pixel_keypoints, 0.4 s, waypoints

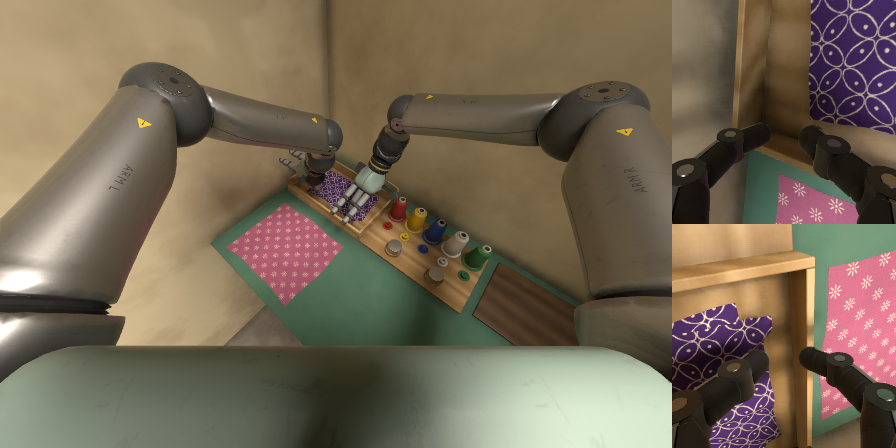R 65 -53 711, -34 67 66, -61 38 -70, 20, tips 0 -20 145, 23 100 131, 0 18 146, -23 96 135. L -103 -157 792, -27 5 96, 67 73 15, 18, tips 0 19 145, 23 -103 129, 0 -17 147, -23 -103 129. Base. Head 0 56. Camera 1455, 0 -56 -83

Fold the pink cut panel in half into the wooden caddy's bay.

R536428499524470503515478494t500494500i500503497m500505500r500504496 L476418499475441500465425498t500505500i500500500m500494500r500500501 B500500500
